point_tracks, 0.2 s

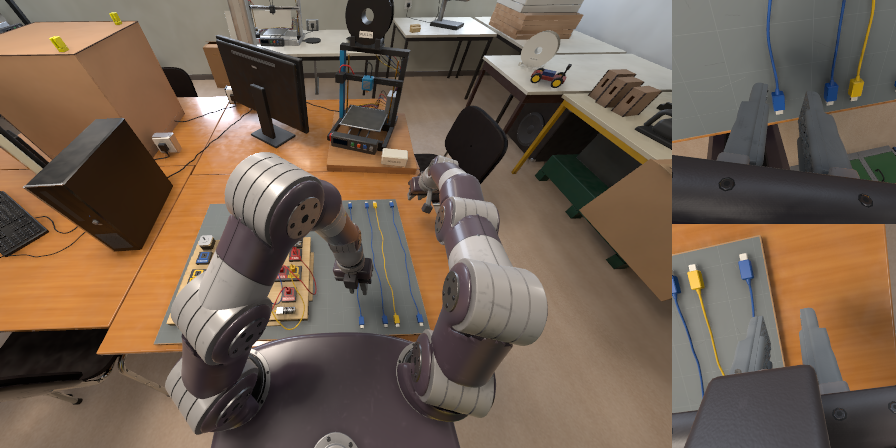R 292 -104 868, -1 21 98, 100 -2 2, 27. L 65 186 680, 21 69 69, 95 2 -30, 27. Base. Camera 767, 0 -62 -79
0: (426.9, 182.6, 0.751)
1: (407.7, 194.9, 0.868)
2: (420.3, 194.7, 0.869)
10: (351.0, 263.6, 0.597)
11: (365.6, 288.1, 0.673)
12: (349.8, 286.4, 0.687)
base: (0.000, 0.000, 0.000)

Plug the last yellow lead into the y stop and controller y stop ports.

0: (427.0, 182.8, 0.751)
1: (408.0, 195.0, 0.868)
2: (420.5, 194.7, 0.869)
10: (371.4, 268.1, 0.603)
11: (381.3, 295.1, 0.675)
12: (365.0, 294.2, 0.684)
